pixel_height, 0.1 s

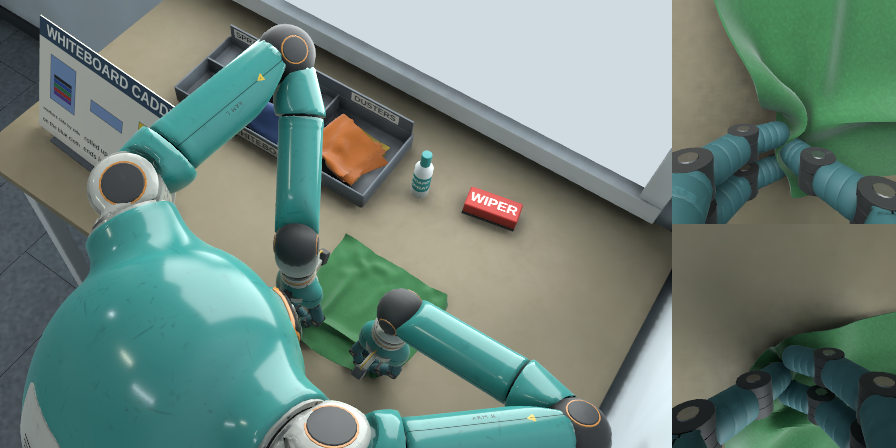R 101 1245 479, -11 99 2, -80 -10 59, 0, tips 0 -4 146, 12 7 147, -12 3 145. L -29 1245 568, 3 99 -10, 80 -8 -60, 0, tips 0 6 146, 12 -5 146, -12 -5 146. Base. Camera 1264, 2 85 53, 100 -3 0

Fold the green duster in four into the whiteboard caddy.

R373367014500500500501t500526484i500479489m500483491 L300318016t500473483i500520489m500519490 B500500500
